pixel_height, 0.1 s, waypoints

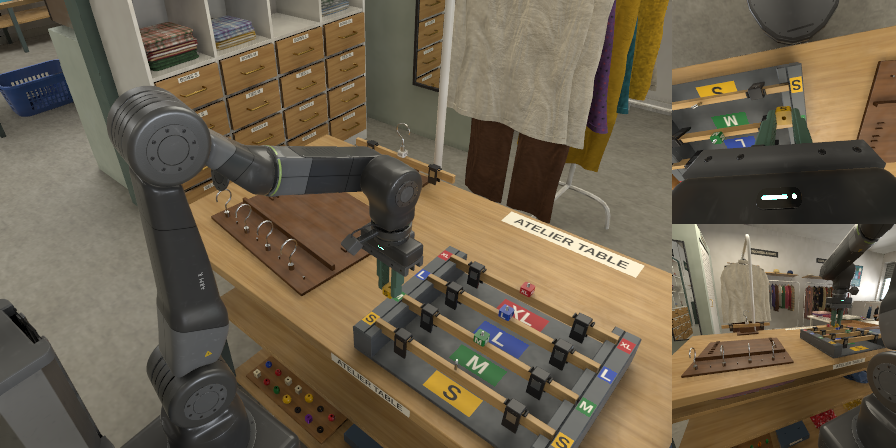R 68 674 711, -1 100 0, -66 -1 75, 21. Base. Camera 834, -3 59 80, 100 5 0

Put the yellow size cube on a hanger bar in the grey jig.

R419307160499503499479 B499500500
